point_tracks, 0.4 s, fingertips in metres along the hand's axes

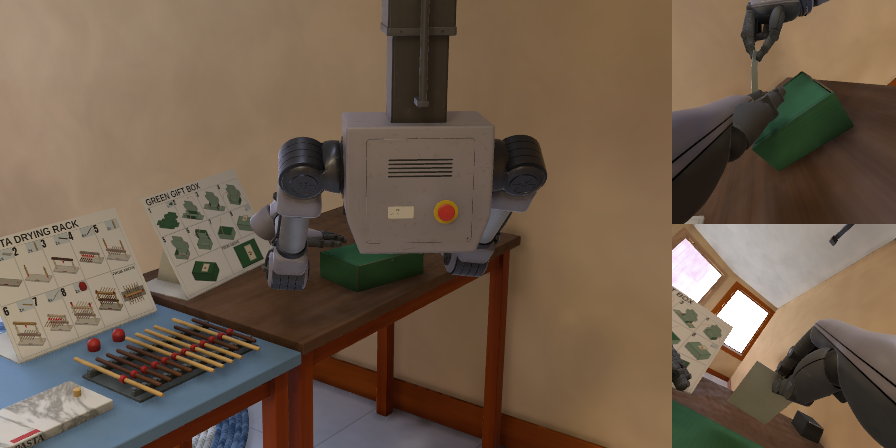R 125 -40 2649, -59 36 73, -35 -92 17, 0, tips 16 40 124, 21 51 125, 5 51 125, -12 43 55, -28 40 50. L -48 111 2588, 26 84 48, -71 50 -49, 29, tips 55 -104 74, 30 -143 97, 5 -153 102, -20 -144 97, -44 -122 85. Base. Camera 1707, 0 -96 -28
0: (405.8, 192.8, 2.562)
1: (380.1, 212.2, 2.648)
2: (377.6, 205.8, 2.651)
3 thumb: (0.016, 0.040, 0.124)
4 index: (0.021, 0.051, 0.125)
5 middle: (0.005, 0.051, 0.125)
6 ring: (-0.012, 0.043, 0.055)
7 little: (-0.028, 0.040, 0.050)
10: (306.1, 226.9, 2.530)
11: (311.4, 267.5, 2.575)
12: (324.1, 258.2, 2.600)
13 thumb: (0.055, -0.104, 0.074)
14 index: (0.030, -0.143, 0.097)
15 middle: (0.005, -0.153, 0.102)
16 ring: (-0.020, -0.144, 0.097)
17 little: (-0.044, -0.122, 0.085)
base: (0.000, 0.000, 0.000)

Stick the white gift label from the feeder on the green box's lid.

0: (407.6, 203.6, 2.571)
1: (382.1, 222.5, 2.657)
2: (379.6, 216.1, 2.661)
3 thumb: (0.017, 0.051, 0.120)
4 index: (0.020, 0.044, 0.123)
5 middle: (0.005, 0.046, 0.123)
6 ring: (-0.012, 0.042, 0.056)
7 little: (-0.027, 0.040, 0.051)
10: (306.1, 226.9, 2.530)
11: (311.3, 267.6, 2.575)
12: (324.2, 258.3, 2.600)
13 thumb: (0.055, -0.104, 0.075)
15 middle: (0.005, -0.153, 0.101)
